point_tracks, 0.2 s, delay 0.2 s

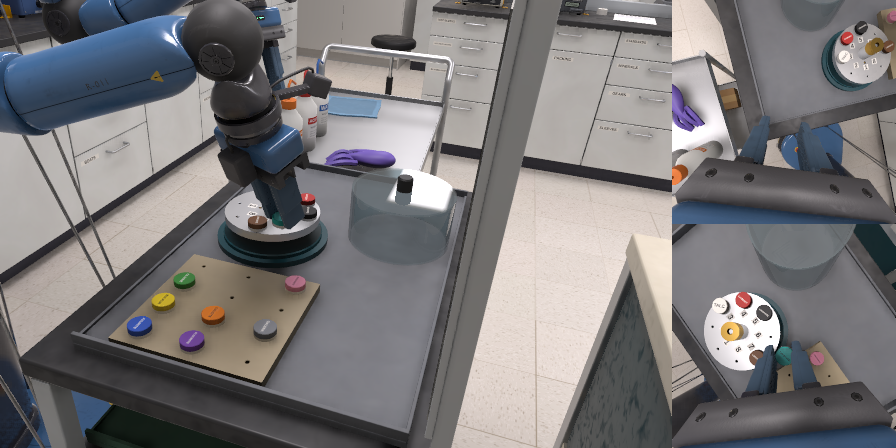R -65 -17 663, 18 69 70, 73 38 -57, 23. L -117 -227 905, 21 94 28, -66 34 -67, 40. Base. Camera 417, 6 -87 -50
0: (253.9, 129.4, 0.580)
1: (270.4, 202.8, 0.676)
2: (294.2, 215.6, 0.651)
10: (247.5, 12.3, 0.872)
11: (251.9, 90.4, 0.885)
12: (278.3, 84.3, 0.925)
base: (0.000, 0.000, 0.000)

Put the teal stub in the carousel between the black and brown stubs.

0: (261.8, 127.5, 0.612)
1: (277.3, 198.0, 0.707)
2: (297.9, 207.7, 0.687)
10: (247.5, 12.3, 0.872)
11: (251.8, 90.4, 0.885)
12: (278.3, 84.3, 0.926)
